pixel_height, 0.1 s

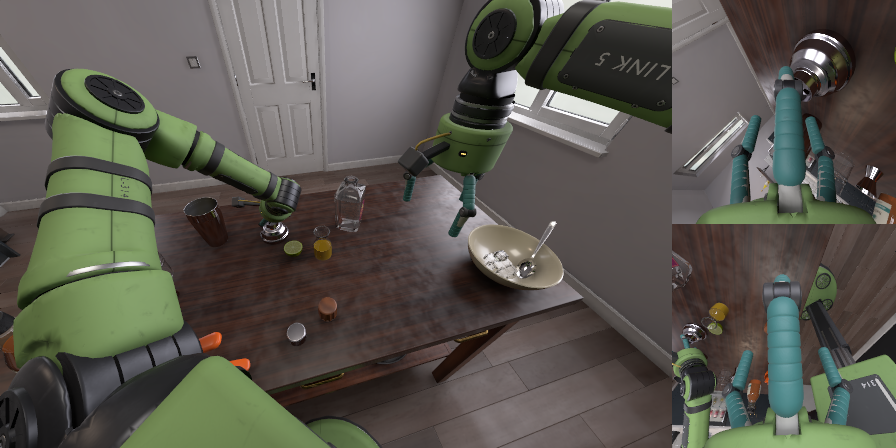R 176 240 296, 0 100 0, 86 0 -51, 102. L -205 446 536, -40 71 58, 40 71 -58, 70. Camera 545, 0 67 74, 100 0 0

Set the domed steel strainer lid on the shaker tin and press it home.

R439210305 L270217074500500500500
